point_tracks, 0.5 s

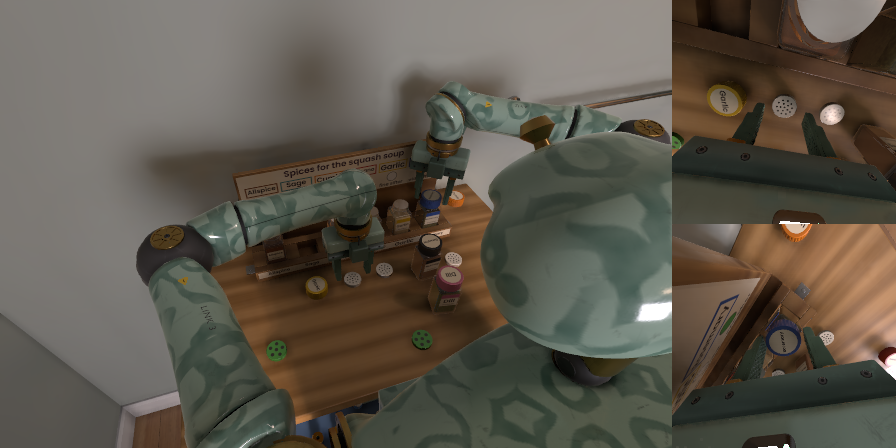R 219 -65 781, 2 73 69, 92 26 -30, 53. L 35 98 722, 3 72 69, 96 -21 18, 54. Base. Camera 609, -2 -72 -69
0: (440.8, 148.3, 0.698)
1: (415.1, 190.8, 0.792)
2: (447.0, 198.1, 0.770)
10: (352.0, 228.8, 0.639)
11: (368.1, 265.2, 0.729)
12: (334.9, 273.4, 0.715)
base: (0.000, 0.000, 0.000)

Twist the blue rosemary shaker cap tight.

0: (441.4, 148.2, 0.698)
1: (415.8, 196.3, 0.776)
2: (446.1, 192.5, 0.784)
10: (351.9, 228.8, 0.639)
11: (368.0, 265.2, 0.729)
12: (334.9, 273.4, 0.715)
